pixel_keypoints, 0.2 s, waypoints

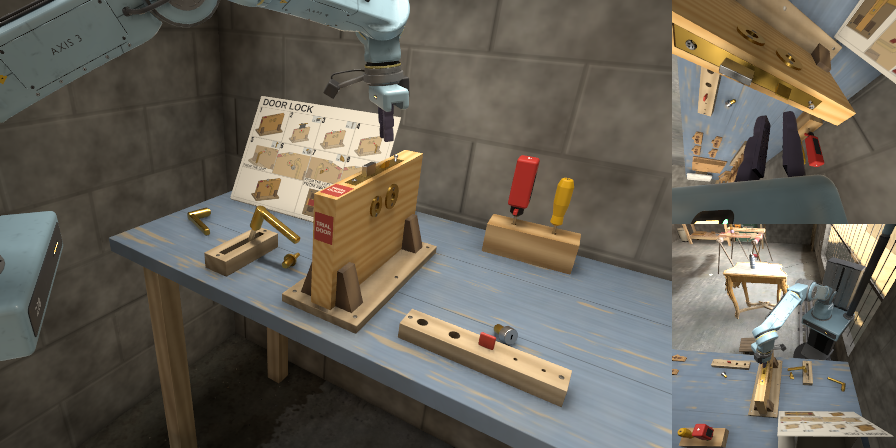R 91 -170 836, 8 89 44, -19 -42 89, 16. Base. Camera 486, 5 -91 -42

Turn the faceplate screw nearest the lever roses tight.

R547261511555365513546359511 B500500500
